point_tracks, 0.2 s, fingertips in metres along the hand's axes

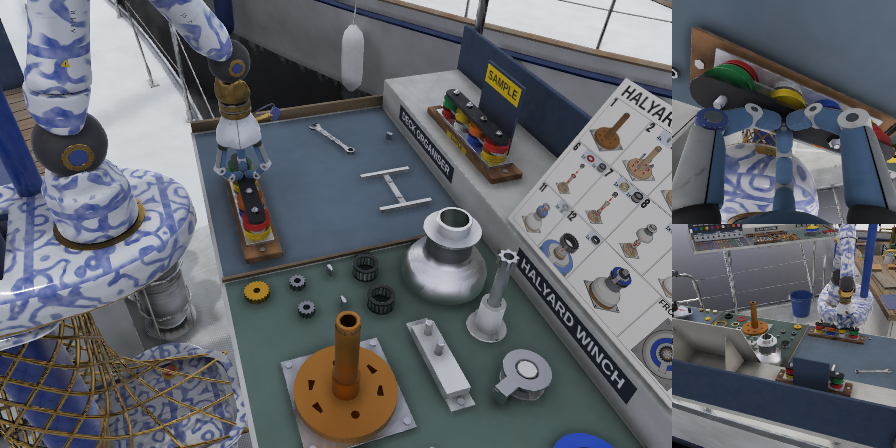R -192 -100 1089, -1 75 66, 20 65 -74, 7, tips 0 -12 132, 10 6 132, -10 6 132. Base. Camera 1577, 1 -75 -66
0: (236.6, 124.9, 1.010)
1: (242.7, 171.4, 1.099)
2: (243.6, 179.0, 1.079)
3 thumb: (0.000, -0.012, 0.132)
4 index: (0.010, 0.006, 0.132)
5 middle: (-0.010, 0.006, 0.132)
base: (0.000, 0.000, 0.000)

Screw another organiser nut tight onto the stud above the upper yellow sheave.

0: (236.1, 124.5, 1.010)
1: (244.8, 172.1, 1.096)
2: (240.6, 177.4, 1.082)
3 thumb: (0.000, -0.002, 0.125)
4 index: (-0.002, -0.002, 0.122)
5 middle: (0.004, -0.003, 0.122)
